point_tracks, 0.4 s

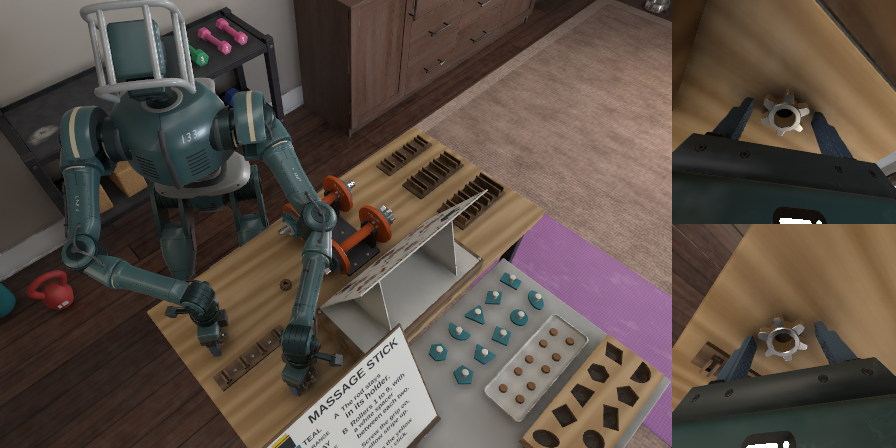R -315 297 1297, 1 61 80, -18 -78 60, 80. L -78 377 1225, 3 61 79, -40 73 -55, 80. Base. Camera 1216, -3 -61 -79
0: (205.6, 314.8, 1.201)
1: (216.0, 353.5, 1.267)
2: (214.8, 318.6, 1.327)
10: (299.7, 355.3, 1.130)
11: (294.7, 392.8, 1.198)
12: (312.4, 356.6, 1.253)
base: (0.000, 0.000, 0.000)

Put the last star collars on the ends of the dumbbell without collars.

0: (205.7, 315.1, 1.202)
1: (216.0, 346.6, 1.280)
2: (215.3, 325.6, 1.316)
10: (299.7, 355.5, 1.131)
11: (298.5, 385.6, 1.209)
12: (309.1, 363.8, 1.242)
